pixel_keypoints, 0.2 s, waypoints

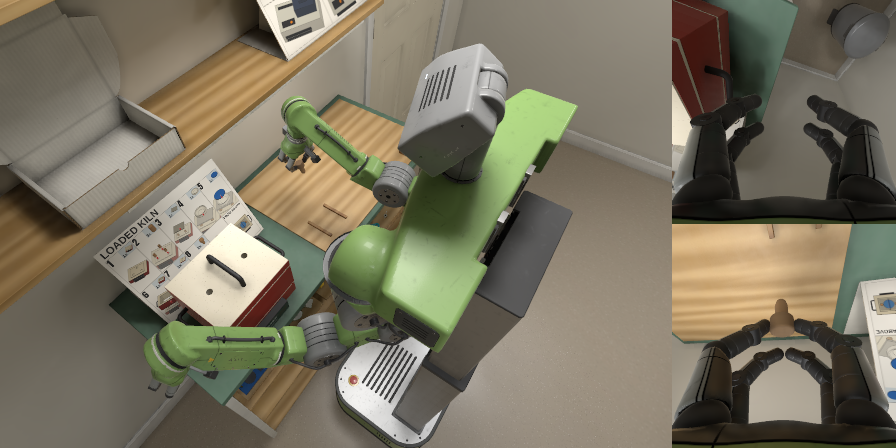R -128 -202 1224, -14 30 94, -68 66 -31, 22, tips 18 -21 147, 18 18 146, -18 9 143, -18 -8 143. L -367 328 889, -33 44 84, -31 79 -53, 49, tips 19 33 147, 18 -33 146, -18 -32 146, -18 33 147. Base. Camera 1116, -3 -57 -82

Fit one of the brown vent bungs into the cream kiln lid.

R451381477450406476445415477t500507498i499492497m500503501r500497501 L339701500331736498349688502t500500500i500500500m500500500r500500500 B500500500
